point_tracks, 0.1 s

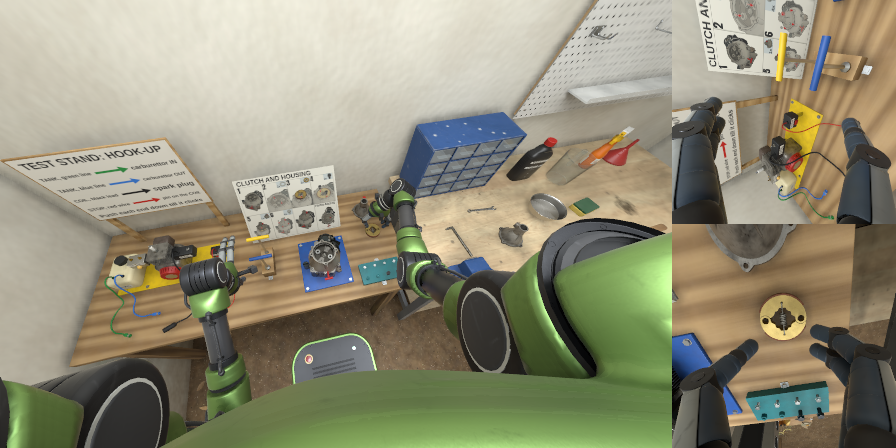R 179 2 1021, 0 53 85, 99 -10 6, 57, tips 0 -38 145, 12 37 146, -12 36 146. L -328 120 733, -21 -29 94, 18 93 32, 126, tips 0 75 145, 12 -74 147, -12 -74 147. Base. Head -12 58. Camera 1763, 0 -53 -85
0: (378.4, 208.0, 0.920)
1: (365.9, 224.3, 1.019)
2: (382.4, 222.7, 1.024)
3: (0.000, -0.038, 0.145)
4: (0.012, 0.037, 0.146)
5: (-0.012, 0.036, 0.146)
10: (225.9, 278.4, 0.621)
11: (241.9, 278.5, 0.757)
12: (227.6, 239.3, 0.710)
13: (0.000, 0.075, 0.145)
14: (0.012, -0.074, 0.147)
15: (-0.012, -0.074, 0.147)
base: (0.000, 0.000, 0.000)
head: (-0.208, 1.014)

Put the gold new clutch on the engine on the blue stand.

0: (378.5, 206.1, 0.924)
1: (365.9, 222.4, 1.024)
2: (382.6, 220.9, 1.028)
10: (225.8, 278.7, 0.621)
11: (241.8, 278.7, 0.757)
12: (227.5, 239.5, 0.710)
